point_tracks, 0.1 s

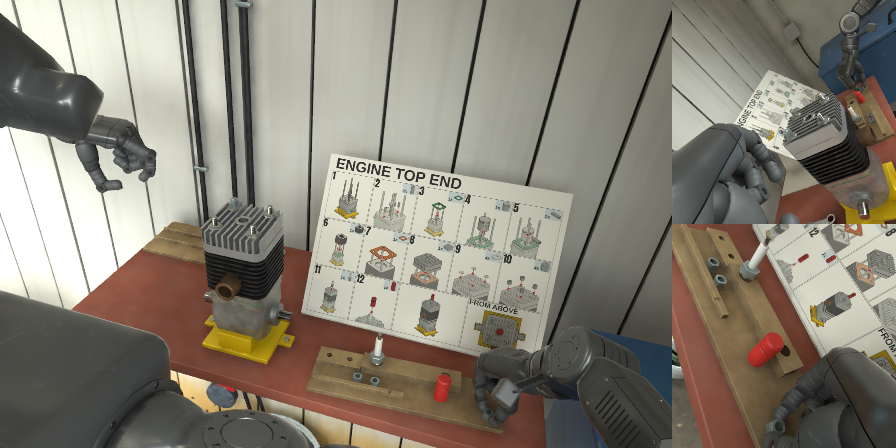R 227 276 741, -5 85 52, -38 -50 78, 2, tips 15 34 125, 16 59 126, 6 43 74, -10 41 66, -22 39 59. L -314 -58 778, 33 81 49, -94 29 16, 17, tips 17 -24 106, 17 -69 108, 6 -43 74, -10 -41 66, -22 -39 60. Base. Camera 633, 5 -85 -52
0: (506.2, 350.9, 0.679)
1: (492.4, 415.1, 0.732)
2: (483.1, 403.3, 0.750)
3: (0.015, 0.034, 0.125)
4: (0.016, 0.059, 0.126)
5: (0.006, 0.043, 0.074)
6: (-0.010, 0.041, 0.066)
7: (-0.022, 0.039, 0.059)
10: (89.8, 115.4, 0.719)
11: (123.3, 189.2, 0.781)
12: (144.2, 182.0, 0.775)
13: (0.017, -0.024, 0.106)
14: (0.017, -0.069, 0.108)
15: (0.006, -0.043, 0.074)
16: (-0.010, -0.041, 0.066)
17: (-0.022, -0.039, 0.060)
base: (0.000, 0.000, 0.000)

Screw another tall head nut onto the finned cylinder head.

0: (506.2, 351.2, 0.679)
1: (492.0, 414.8, 0.733)
2: (483.5, 404.1, 0.749)
3: (0.016, 0.043, 0.122)
4: (0.017, 0.051, 0.123)
5: (0.006, 0.043, 0.071)
6: (-0.010, 0.041, 0.063)
7: (-0.021, 0.039, 0.056)
10: (89.9, 115.4, 0.719)
11: (123.3, 189.2, 0.781)
12: (144.5, 182.0, 0.775)
17: (-0.021, -0.039, 0.060)
